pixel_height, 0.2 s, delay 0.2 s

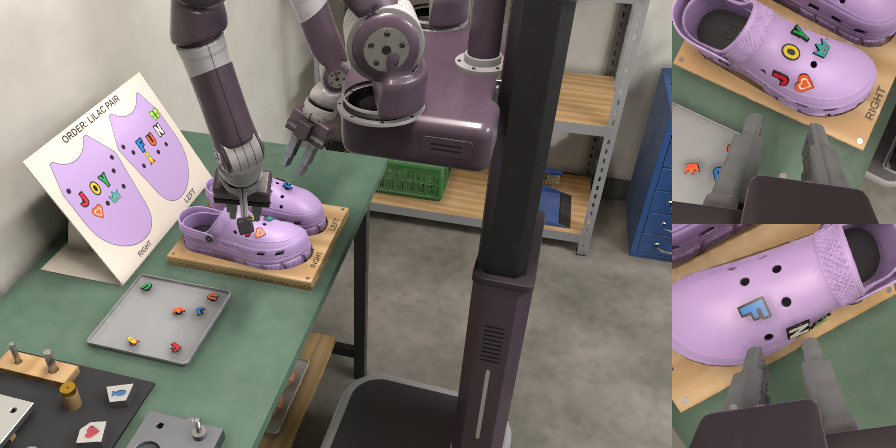R -99 771 1299, -41 91 -9, -81 -32 50, 28. L -174 715 1043, -8 86 51, 99 11 -2, 32. Base. Camera 903, -1 58 81, 100 1 0

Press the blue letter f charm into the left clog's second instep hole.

R289175129523493481500 L231226192530489495500 B500500500
